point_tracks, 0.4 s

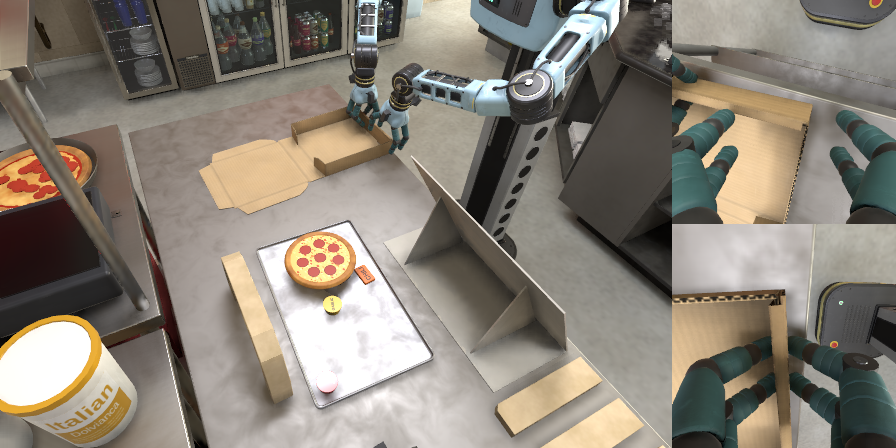R 89 -346 1395, 0 68 73, 89 -33 32, 3, tips 19 -11 126, 19 8 126, -19 9 127, -19 -9 127. L 152 -267 1271, -17 49 86, 57 75 -32, 85, tips 19 52 131, 19 -49 131, -19 -51 131, -19 52 131. Base. Camera 811, 0 -68 -73
0: (363.3, 86.4, 1.307)
1: (358.5, 120.4, 1.391)
2: (364.4, 118.6, 1.398)
3: (0.019, -0.011, 0.126)
4: (0.019, 0.008, 0.126)
5: (-0.019, 0.009, 0.127)
6: (-0.019, -0.009, 0.127)
10: (396.4, 106.8, 1.169)
11: (395.4, 147.4, 1.255)
12: (374.4, 123.8, 1.288)
13: (0.019, 0.052, 0.131)
14: (0.019, -0.049, 0.131)
15: (-0.019, -0.051, 0.131)
16: (-0.019, 0.052, 0.131)
base: (0.000, 0.000, 0.000)

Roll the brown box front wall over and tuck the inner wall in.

0: (363.4, 86.4, 1.307)
1: (358.8, 120.2, 1.391)
2: (364.1, 118.7, 1.398)
3: (0.019, 0.006, 0.117)
4: (0.019, -0.019, 0.108)
5: (-0.019, -0.022, 0.105)
6: (-0.019, 0.022, 0.104)
10: (395.9, 108.8, 1.173)
11: (395.2, 149.3, 1.259)
12: (373.9, 125.3, 1.293)
14: (0.019, -0.051, 0.131)
15: (-0.019, -0.051, 0.130)
16: (-0.019, 0.051, 0.131)
